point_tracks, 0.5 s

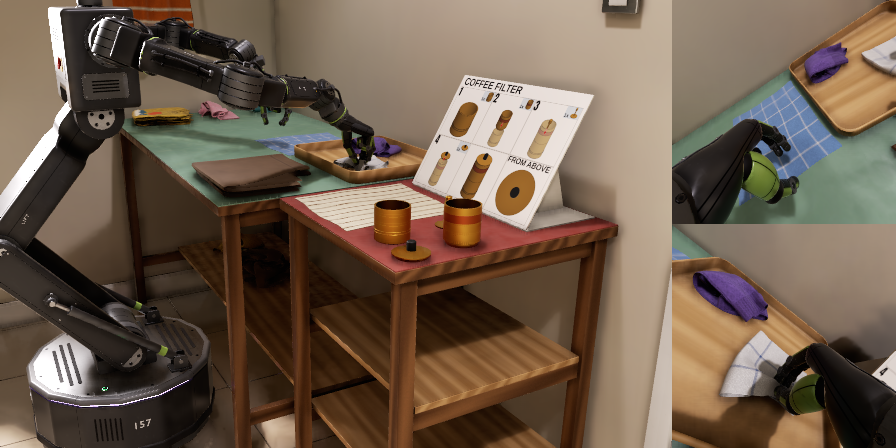R 61 -173 1891, 8 93 35, 91 -21 37, 0, tips 16 41 123, 25 57 125, 6 56 125, -10 42 56, -22 42 51. L -190 -318 2145, -4 99 14, -88 3 -48, 38, tips 15 -20 124, 24 -73 125, 6 -73 125, -10 -40 66, -21 -39 59. Base. Camera 1243, -1 -95 -31
0: (354.7, 115.6, 1.849)
1: (354.3, 160.0, 1.887)
2: (361.0, 158.6, 1.895)
3: (0.016, 0.041, 0.123)
4: (0.025, 0.057, 0.125)
5: (0.006, 0.056, 0.125)
6: (-0.010, 0.042, 0.056)
7: (-0.022, 0.042, 0.051)
10: (274.6, 80.2, 2.128)
11: (264.6, 119.4, 2.131)
12: (282.0, 120.2, 2.158)
13: (0.015, -0.020, 0.124)
14: (0.024, -0.073, 0.125)
15: (0.006, -0.073, 0.125)
16: (-0.010, -0.040, 0.066)
17: (-0.021, -0.039, 0.059)
base: (0.000, 0.000, 0.000)

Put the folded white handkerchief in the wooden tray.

0: (357.1, 119.3, 1.856)
1: (354.8, 163.5, 1.892)
2: (361.4, 162.5, 1.900)
3: (0.018, 0.062, 0.113)
4: (0.022, 0.045, 0.120)
5: (0.005, 0.045, 0.119)
7: (-0.022, 0.042, 0.052)
10: (274.5, 80.1, 2.128)
11: (264.5, 119.4, 2.131)
12: (281.9, 120.2, 2.158)
13: (0.015, -0.021, 0.124)
